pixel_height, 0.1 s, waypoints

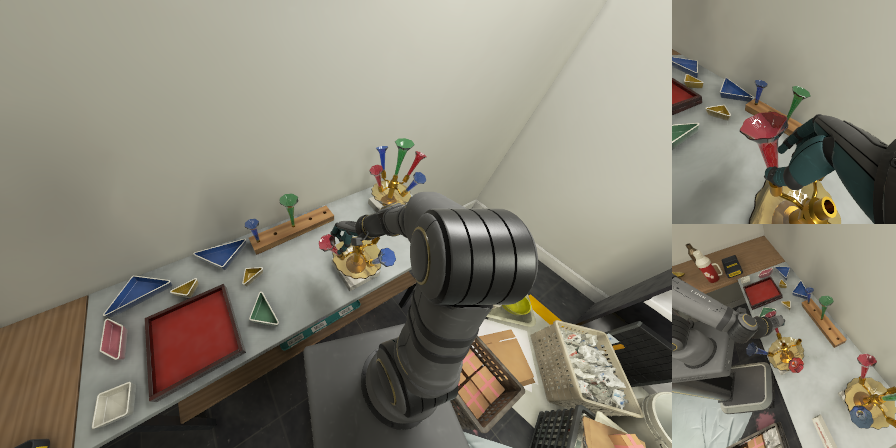R 18 567 399, -32 92 -22, -53 2 85, 13, tips 13 21 105, 13 58 105, 5 36 60. Camera 769, 2 76 65, 100 -3 0

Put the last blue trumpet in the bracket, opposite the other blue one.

R337241217501500501503t500497500i500503500m500500502
